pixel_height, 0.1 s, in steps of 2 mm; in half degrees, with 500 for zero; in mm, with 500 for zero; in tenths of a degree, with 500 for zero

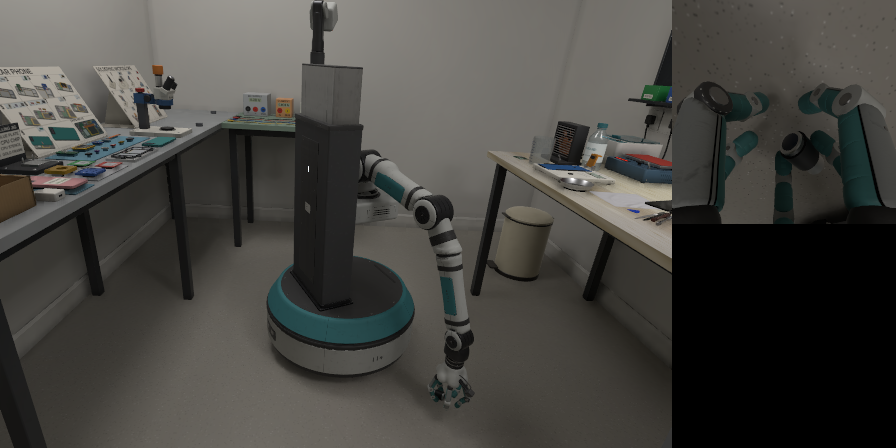R 431 1037 1023, 0 100 -1, -80 1 60, 55, tips 0 -35 146, 33 -11 146, 21 28 146, -21 28 147, -33 -11 146. Base. Camera 1097, 2 38 93, 100 -5 0

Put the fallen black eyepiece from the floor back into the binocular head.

R446397031500500500498t500500500i500500500m497501499r503499499l500500500 B500500500
